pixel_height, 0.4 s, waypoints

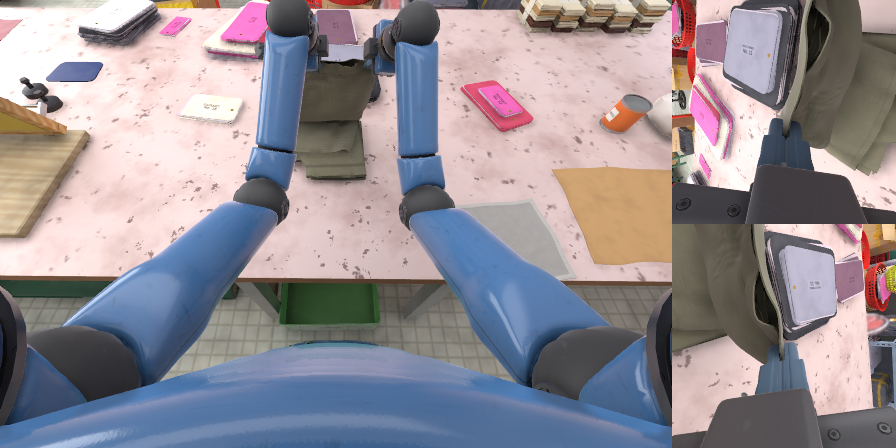R 86 393 688, -23 67 71, 0 -73 69, 3. L -52 391 687, 12 71 69, 0 70 -72, 5. Base. Head 0 60. Camera 711, 0 87 50, 100 0 0

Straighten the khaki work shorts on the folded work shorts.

R371045356500500500497 L313044357500500500495 B499500500 E498500
